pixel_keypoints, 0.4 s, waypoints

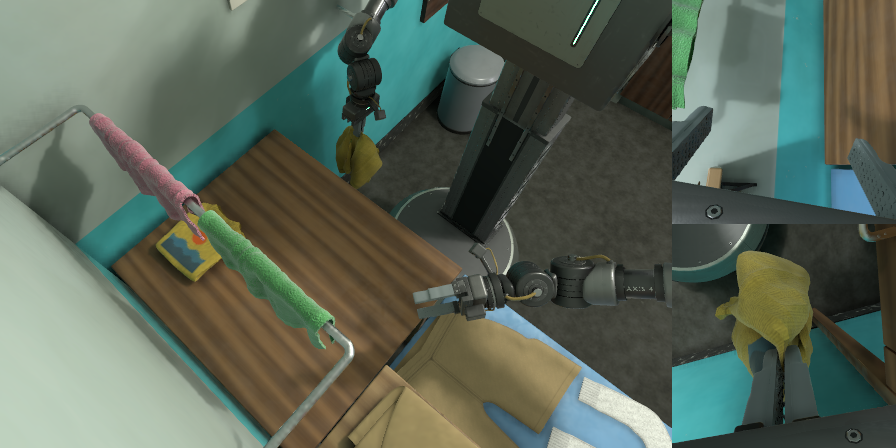R 68 -278 1363, -3 54 84, -68 60 -42, 4. L 170 162 900, -96 23 14, 22 42 88, 110. Base. Camera 1882, -2 -46 -89

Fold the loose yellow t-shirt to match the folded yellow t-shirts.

R521320493517368488514371489 L645601500
